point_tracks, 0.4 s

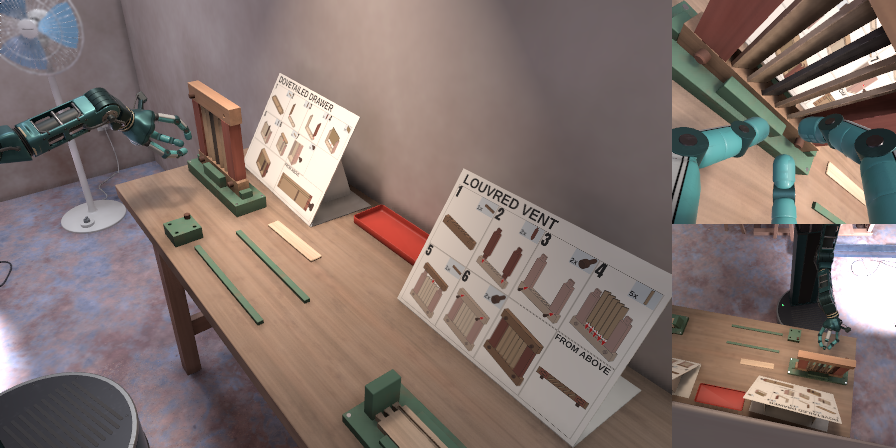R -404 -213 1376, 72 26 64, 63 12 -77, 28, tips 0 -22 152, 19 11 152, -19 11 153. Base. Camera 737, -1 -84 -55
0: (137.1, 124.8, 1.299)
1: (177.6, 142.0, 1.394)
2: (185.0, 142.1, 1.358)
3: (0.000, -0.022, 0.152)
4: (0.019, 0.011, 0.152)
5: (-0.019, 0.011, 0.153)
base: (0.000, 0.000, 0.000)

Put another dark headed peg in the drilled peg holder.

0: (124.8, 114.5, 1.327)
1: (169.4, 114.5, 1.412)
2: (174.6, 111.5, 1.373)
5: (-0.019, 0.011, 0.152)
